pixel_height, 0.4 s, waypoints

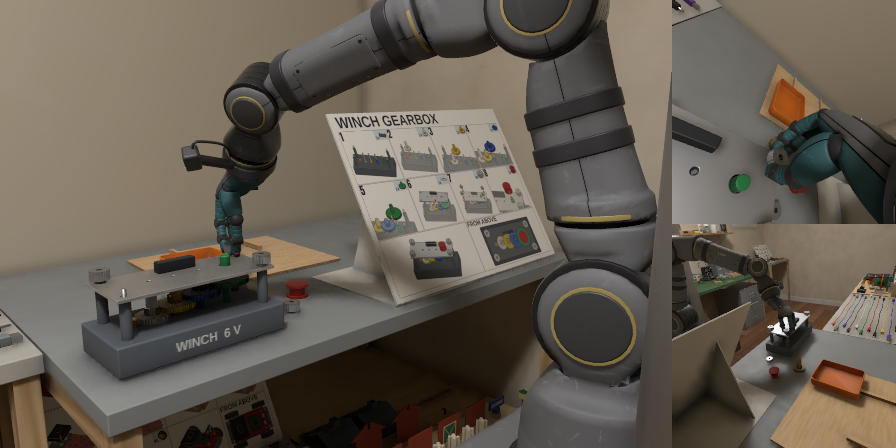R -137 191 777, 0 100 -2, -38 2 93, 15, tips 12 27 104, 21 54 105, 5 54 105. Base. Camera 290, 0 20 98, 100 1 0

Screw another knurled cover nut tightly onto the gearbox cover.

R232244100502608499486t502514496i498491497m500492497 B500500500
